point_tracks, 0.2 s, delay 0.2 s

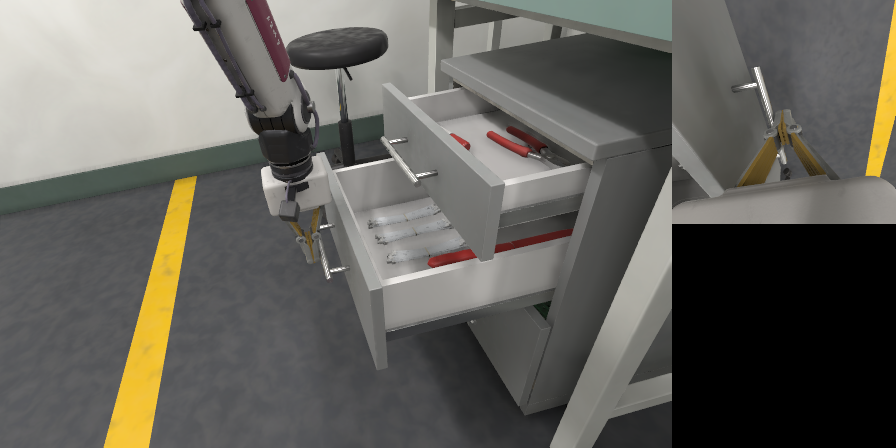R -43 52 711, 13 76 64, -97 23 -8, 0. Camera 510, -12 -80 -59
0: (298.9, 199.3, 0.634)
1: (316.5, 250.7, 0.712)
2: (305.7, 253.3, 0.710)

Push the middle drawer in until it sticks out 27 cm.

0: (280.7, 202.4, 0.631)
1: (311.3, 250.9, 0.711)
2: (278.8, 258.8, 0.706)
